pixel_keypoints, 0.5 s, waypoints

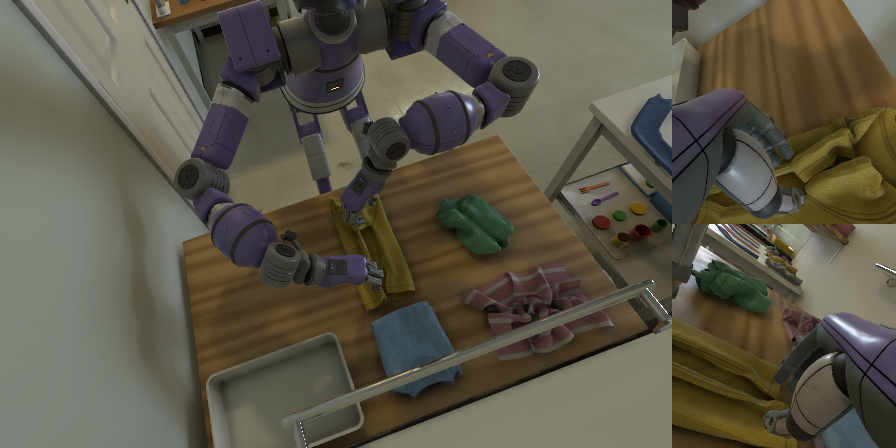R 64 126 852, 41 44 80, 91 -25 -33, 29, tips 15 25 124, 21 69 125, 4 69 125, -13 69 122. L 68 -40 913, 28 38 88, 80 -60 1, 31, tips 15 -24 125, 21 -70 126, 4 -70 125, -13 -70 122. Base. Camera 872, -11 -49 -86

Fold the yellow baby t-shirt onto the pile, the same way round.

R509554486510585492533590488t500499500i500501500m500501500r500501500 L574501430575530445561557419t500500500i500500500m500500500r500500500 B500500500
